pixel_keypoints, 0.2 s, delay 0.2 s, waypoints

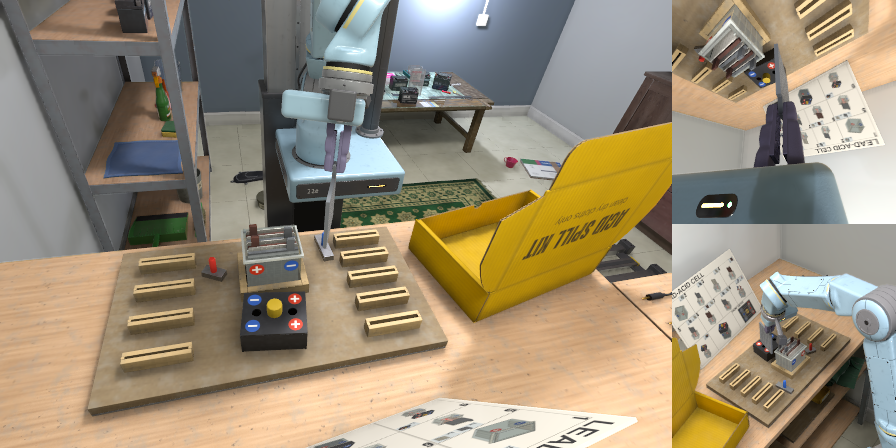R 1 -84 523, -12 93 34, 99 14 -4, 4. Camera 513, 8 -77 -63

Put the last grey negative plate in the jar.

R504256481470386508480394489
